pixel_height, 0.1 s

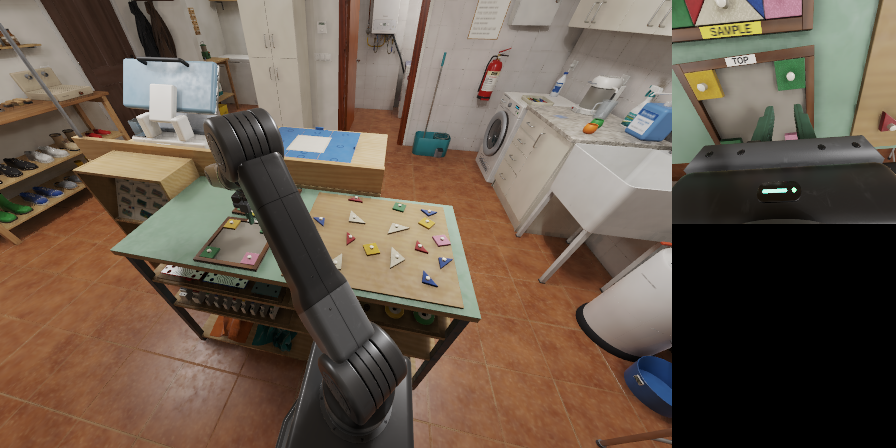R -296 583 661, 0 100 0, 97 0 -23, 28. Base. Head 11 42. Camera 666, 0 67 74, 100 0 0

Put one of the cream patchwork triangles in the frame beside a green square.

R267225083500499500500 B500500500
